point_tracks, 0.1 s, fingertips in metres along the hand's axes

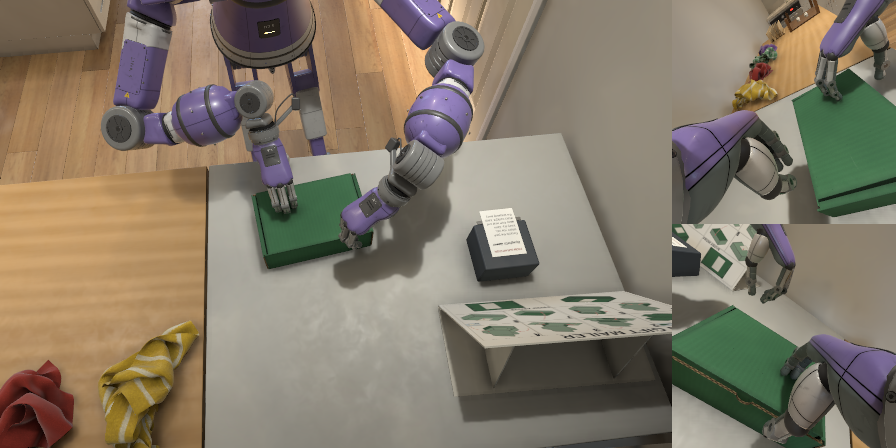R -110 -76 1090, 8 48 87, 24 84 -48, 66, tips 15 7 125, 21 86 125, 4 90 125, -13 87 121. L 48 14 1006, 1 46 89, 90 -40 20, 12, tips 15 -33 124, 21 -60 125, 4 -61 125, -12 -61 122. Base. Camera 1030, -1 -46 -89
0: (276.9, 158.5, 0.985)
1: (283.2, 174.9, 1.111)
2: (290.4, 205.3, 1.069)
3 thumb: (0.015, 0.007, 0.125)
4 index: (0.021, 0.086, 0.125)
5 middle: (0.004, 0.090, 0.125)
6 ring: (-0.013, 0.087, 0.121)
10: (359.9, 201.4, 0.899)
11: (364.4, 226.8, 1.009)
12: (350.9, 232.9, 1.003)
13 thumb: (0.015, -0.033, 0.124)
14 index: (0.021, -0.060, 0.125)
15 middle: (0.004, -0.061, 0.125)
16 ring: (-0.012, -0.061, 0.122)
base: (0.000, 0.000, 0.000)

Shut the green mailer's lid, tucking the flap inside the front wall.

0: (277.4, 161.9, 0.989)
1: (283.3, 176.0, 1.115)
2: (290.6, 206.6, 1.077)
5 middle: (0.004, 0.086, 0.125)
10: (382.2, 184.9, 0.888)
11: (384.3, 212.0, 0.998)
12: (370.7, 218.2, 0.992)
15 middle: (0.004, -0.061, 0.126)
